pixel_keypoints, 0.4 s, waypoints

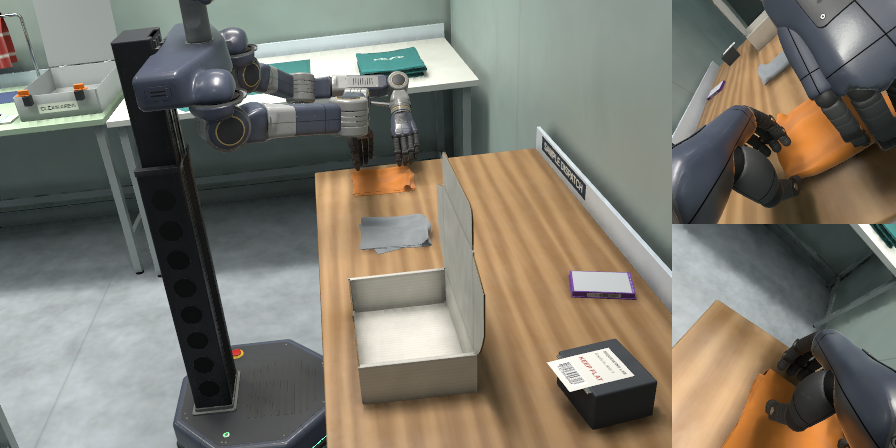R 64 -181 2066, 10 95 31, 1 -31 95, 39, tips 15 20 124, 21 74 125, 4 74 125, -12 74 122, -28 77 109. L 195 -194 2063, 10 95 30, 1 -31 95, 39, tips 15 -20 124, 21 -74 125, 4 -74 125, -12 -75 122, -27 -77 109. Base. Camera 860, -10 -88 -47

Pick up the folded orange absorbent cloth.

R521343466521408464527399471t500492500i500508500m500508500r500508500l500508500 L556330487556386492564393485t500508500i500492500m500492500r500492500l500492500 B500500500
